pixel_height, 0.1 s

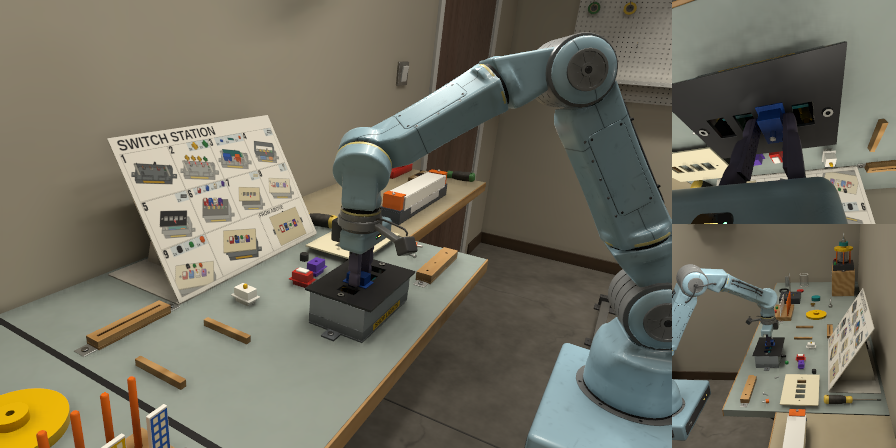R 51 361 737, 0 100 0, -52 0 -85, 27. Camera 437, 2 34 94, 100 -5 0

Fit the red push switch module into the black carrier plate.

R356273082500500500509
